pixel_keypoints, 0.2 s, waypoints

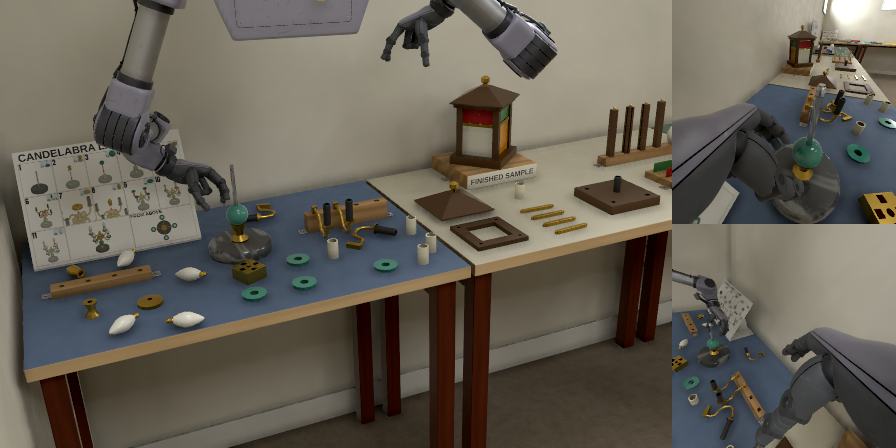R 173 -408 1898, -19 97 18, -78 -26 57, 96, tips 15 -12 123, 26 105 124, 5 106 125, -11 40 66, -27 38 60. L -301 -57 1916, 52 85 3, -54 36 -76, 53, tips 15 -12 125, 23 -80 125, 5 -80 125, -11 -40 66, -27 -38 59. Base. Camera 831, -5 -92 -40

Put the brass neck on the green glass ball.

R579179500t500500500r500500500l500500501 L340405495351475494372462488t500497500i500503500m500504500r500500500l500500499 B500500500
